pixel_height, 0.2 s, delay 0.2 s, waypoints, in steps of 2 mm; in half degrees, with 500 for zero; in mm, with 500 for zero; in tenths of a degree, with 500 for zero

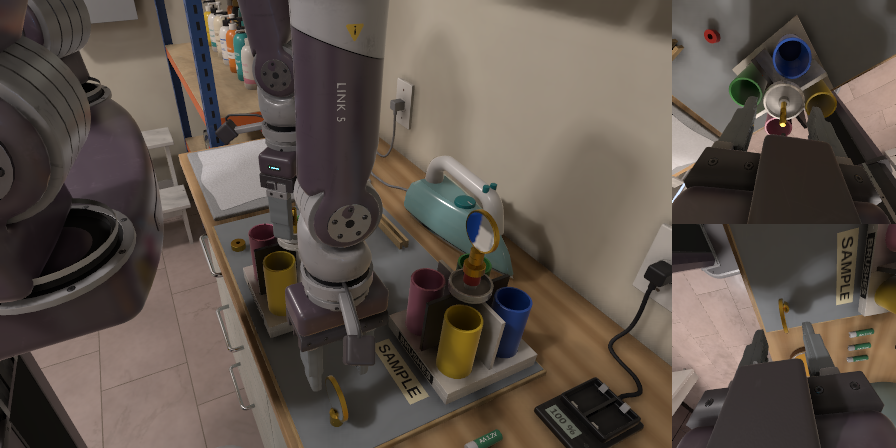R -3 435 334, -1 100 0, 92 1 39, 46. L -66 389 570, -1 100 1, -35 0 -94, 66. Base. Camera 1439, -1 58 82, 100 1 0

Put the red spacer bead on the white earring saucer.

R335366502 L306180550500501501491 B501500500
